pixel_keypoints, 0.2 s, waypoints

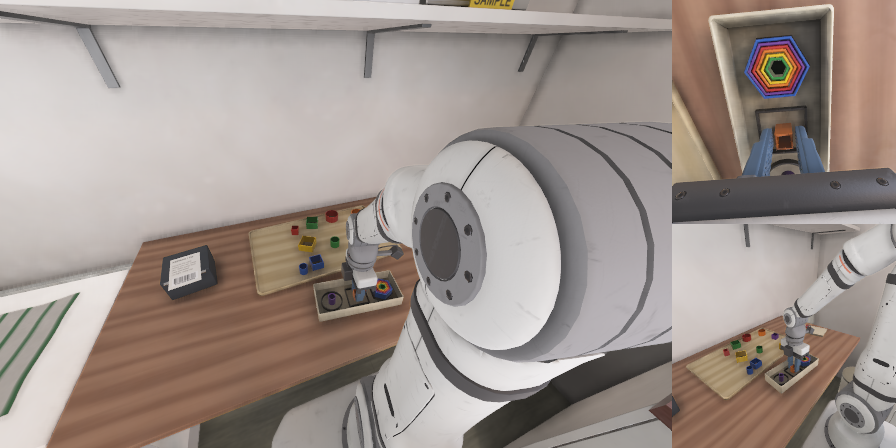R 59 187 618, -1 79 62, 22 60 -76, 26. Base. Camera 560, 0 -79 -62

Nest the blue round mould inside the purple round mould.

R524550485518583492524608481
